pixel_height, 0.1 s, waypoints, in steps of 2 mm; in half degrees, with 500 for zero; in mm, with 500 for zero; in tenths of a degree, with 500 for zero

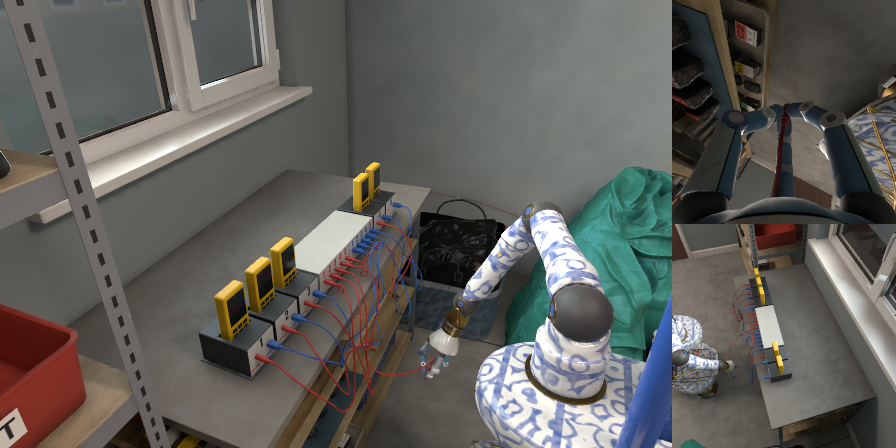R 242 1076 1055, -42 89 -16, 72 22 -65, 5, tips 0 -9 145, 10 7 146, -9 6 146. Base. Camera 1501, -2 47 88, 100 4 0

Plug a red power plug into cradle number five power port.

R427366223501499500529t500526481i465479468m535479467 B500499500
